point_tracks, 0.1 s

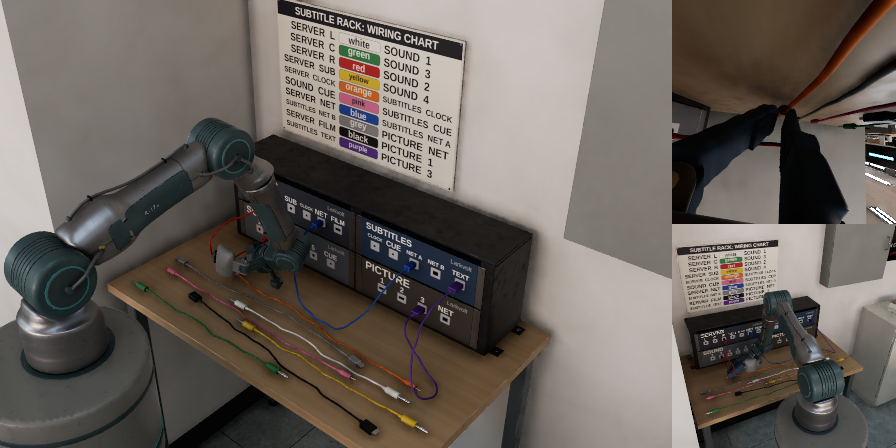R -272 114 2015, -68 19 71, -66 27 -70, 10. Base. Camera 1170, -1 -85 -52
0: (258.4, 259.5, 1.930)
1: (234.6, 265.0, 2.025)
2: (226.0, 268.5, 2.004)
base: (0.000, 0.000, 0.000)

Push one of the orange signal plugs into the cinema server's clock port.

0: (259.4, 259.1, 1.927)
1: (235.0, 264.8, 2.022)
2: (227.2, 268.0, 2.003)
